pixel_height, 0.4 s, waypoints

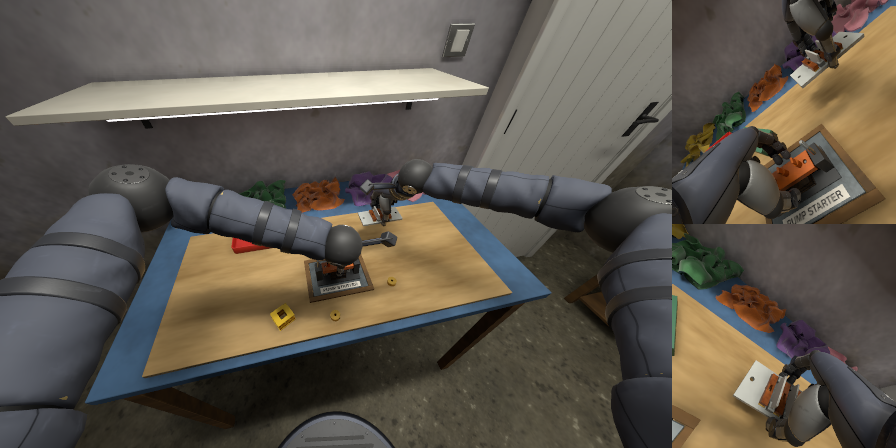R 135 450 520, 0 100 1, -20 -1 98, 53, tips 15 14 124, 23 81 126, 6 81 125, -10 43 56, -22 41 51. L 3 495 368, 0 100 0, 21 0 -98, 41, tips 15 -19 125, 24 -75 125, 6 -75 125, -10 -40 66, -21 -39 60. Base. Head -2 43. Camera 560, 0 69 73, 100 0 0

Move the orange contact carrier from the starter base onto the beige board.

R379213111500500500485t502522496i499488499m500490498r500500500l500500500 L336263067500499500498t500497500i500502500m500503500r500500500l500500500 B500500500
